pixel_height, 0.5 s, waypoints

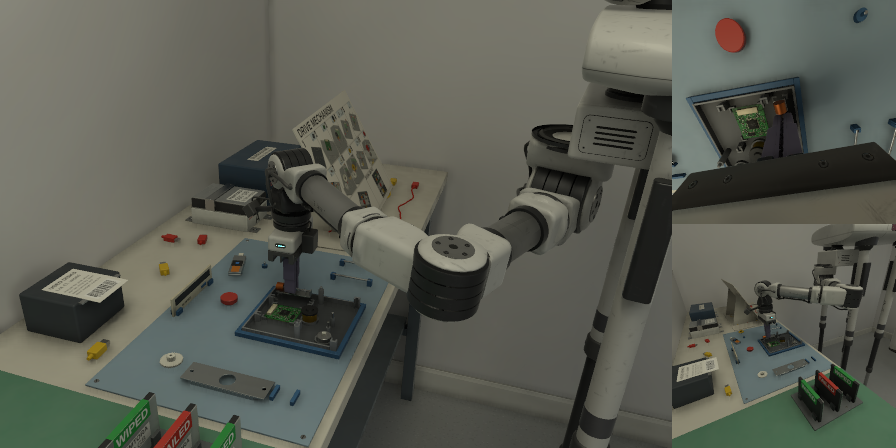R -68 547 917, -1 100 0, 26 0 96, 2. Base. Camera 584, 1 42 91, 100 -3 0

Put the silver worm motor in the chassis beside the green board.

R290288029500505500498 B500500500
